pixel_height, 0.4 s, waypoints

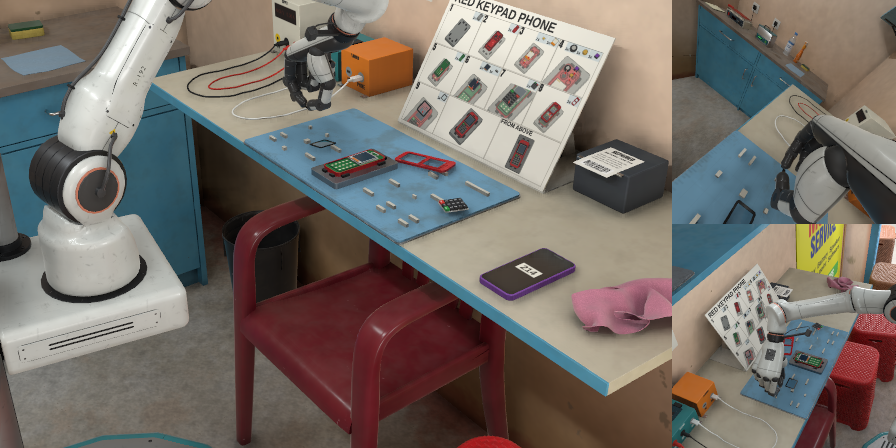R -69 733 1785, -3 100 -3, -65 0 76, 0, tips 25 51 155, 26 81 157, 9 62 100, -14 58 89, -30 56 80. Base. Camera 791, -1 49 87, 100 2 0

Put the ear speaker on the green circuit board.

R358132059499513500500t499501500i501499499m500500500r500500500l500500500 B500500500
